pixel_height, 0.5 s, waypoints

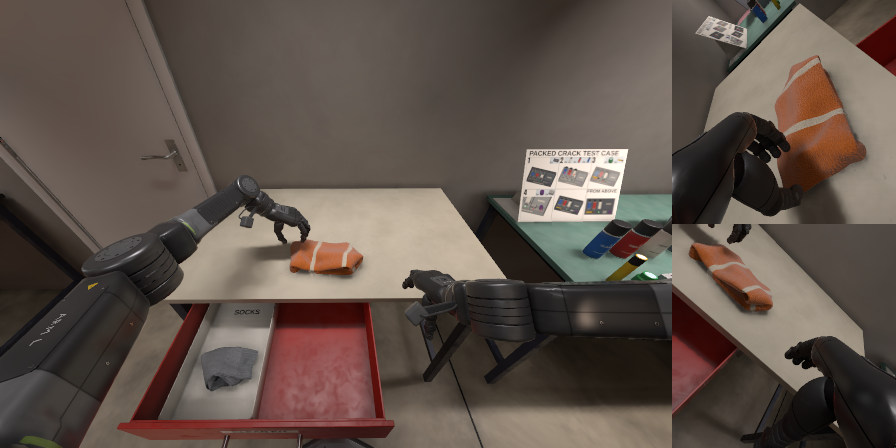R 184 464 275, -1 100 6, -15 -6 99, 96, tips 15 -13 123, 21 106 124, 4 107 125, -12 107 121, -28 105 102. L -139 501 541, 4 100 8, -99 5 -13, 43, tips 15 -18 124, 21 -76 125, 4 -76 125, -12 -76 121, -27 -78 109. Base. Camera 712, 0 63 78, 100 0 0

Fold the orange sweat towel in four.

R417306248t500501500i500500500m500501500r500500500l500500500 L293236213504494501500t500500500i500500500m500501500r500500500l500501500 B500500500
